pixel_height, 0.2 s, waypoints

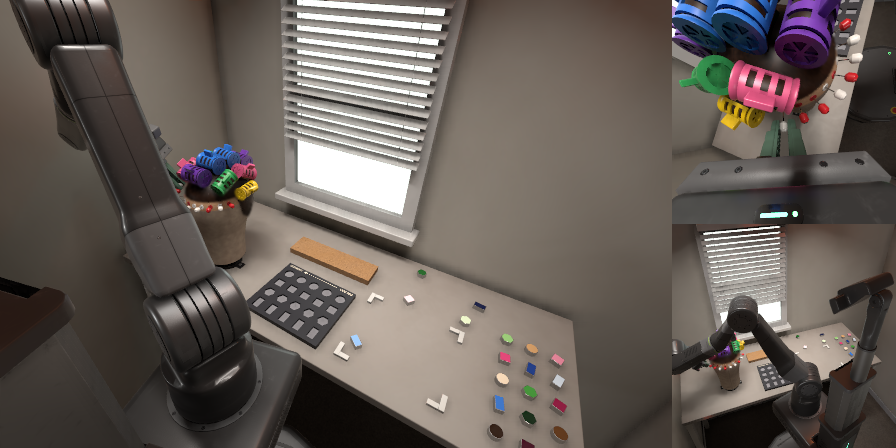R -404 423 783, 53 84 12, -14 23 -96, 10. Base. Camera 672, 4 56 83, 100 -6 0

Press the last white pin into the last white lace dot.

R181185247500500500490 B500500500
